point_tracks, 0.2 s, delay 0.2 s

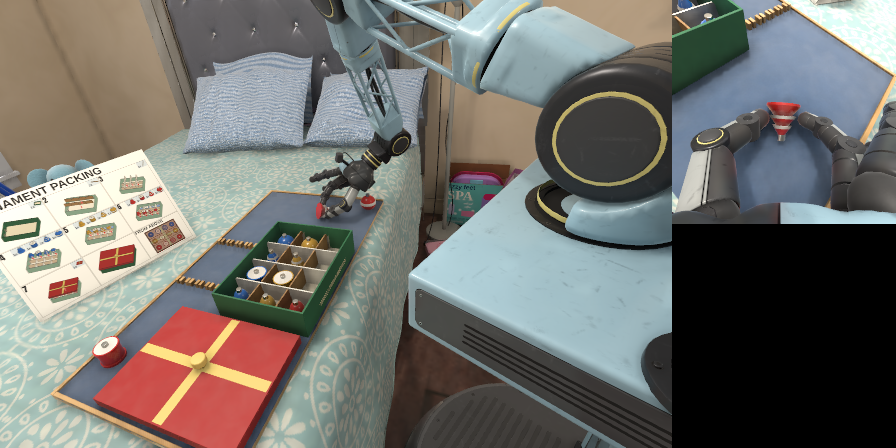R -25 -54 1071, -67 70 24, -31 -57 76, 39, tips 0 -33 176, 30 125 157, 0 30 178, -30 125 157. Base. Camera 570, -12 -84 -54
0: (353.8, 176.7, 1.042)
1: (329.7, 210.5, 1.049)
2: (324.1, 200.2, 1.094)
3: (0.000, -0.033, 0.176)
4: (0.030, 0.125, 0.157)
5: (0.000, 0.030, 0.178)
6: (-0.030, 0.125, 0.157)
base: (0.000, 0.000, 0.000)

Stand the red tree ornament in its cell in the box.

0: (353.9, 177.5, 1.043)
1: (329.9, 211.3, 1.050)
2: (324.1, 200.9, 1.096)
4: (0.030, 0.124, 0.157)
6: (-0.030, 0.124, 0.158)
